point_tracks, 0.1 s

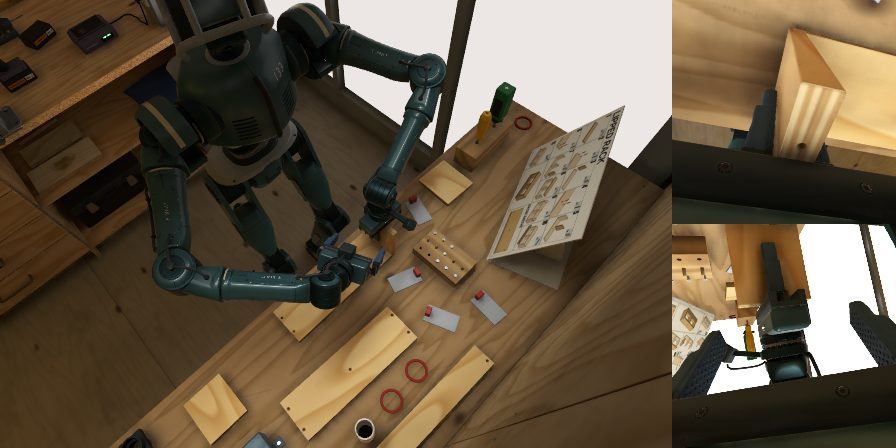R 53 53 1063, 35 -39 85, -92 -29 25, 110. L 121 28 1219, 8 48 87, -73 62 -28, 15. Base. Camera 1147, -8 -48 -87
0: (339.8, 268.5, 0.961)
1: (382.6, 253.2, 1.047)
2: (332.1, 236.8, 1.080)
10: (379.4, 211.0, 1.114)
11: (374.6, 237.0, 1.214)
12: (383.4, 229.1, 1.224)
base: (0.000, 0.000, 0.000)

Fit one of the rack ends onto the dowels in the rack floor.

0: (341.5, 270.6, 0.962)
1: (384.0, 255.0, 1.048)
2: (333.5, 238.5, 1.080)
10: (379.2, 214.4, 1.138)
11: (376.9, 238.2, 1.240)
12: (381.9, 233.6, 1.245)
